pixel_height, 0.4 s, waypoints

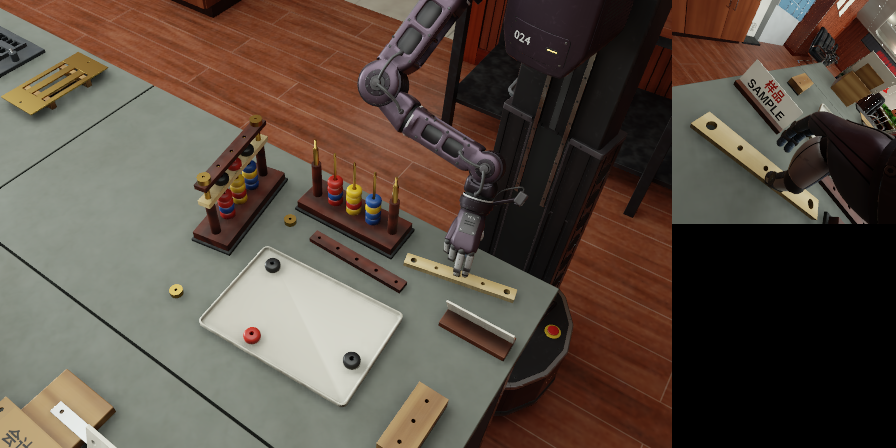R 251 1004 776, -1 100 0, -41 0 -91, 35, tips 13 16 104, 20 63 106, 5 63 106, -8 34 55, -18 33 50. Base. Camera 1061, -1 75 66, 100 1 0

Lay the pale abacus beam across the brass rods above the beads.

R461275013500500500499t500500500i500500500m500499500r500500501l500500500 B500500500
